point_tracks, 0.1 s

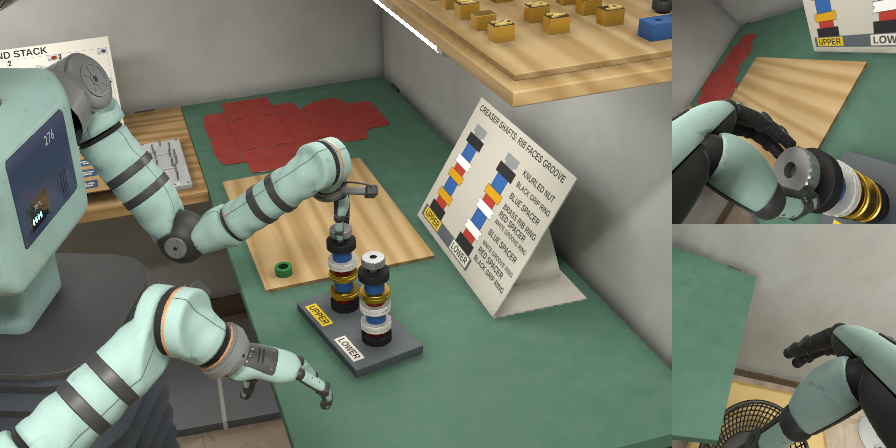R -63 211 1083, 10 65 76, 99 1 -13, 81, tips 13 -10 103, 18 89 104, 3 90 105. L 9 8 1577, 6 87 49, -7 49 -87, 39, tips 13 -13 105, 20 -65 106, 6 -65 106. Base. Camera 1765, -6 -87 -49
0: (269.5, 340.5, 0.992)
1: (244.5, 391.9, 1.089)
2: (324.4, 394.8, 1.076)
3: (0.013, -0.010, 0.103)
4: (0.018, 0.089, 0.104)
5: (0.003, 0.090, 0.105)
10: (336.1, 167.6, 1.518)
11: (338.8, 235.9, 1.551)
12: (340.9, 219.5, 1.603)
13: (0.013, -0.013, 0.105)
14: (0.020, -0.065, 0.106)
15: (0.006, -0.065, 0.106)
base: (0.000, 0.000, 0.000)

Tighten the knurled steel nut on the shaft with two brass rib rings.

0: (269.5, 340.3, 0.992)
1: (244.6, 391.9, 1.090)
2: (324.5, 394.7, 1.076)
10: (335.9, 167.6, 1.519)
11: (338.8, 234.7, 1.555)
12: (340.6, 220.6, 1.599)
13: (0.013, -0.015, 0.105)
14: (0.020, -0.059, 0.106)
15: (0.006, -0.059, 0.106)
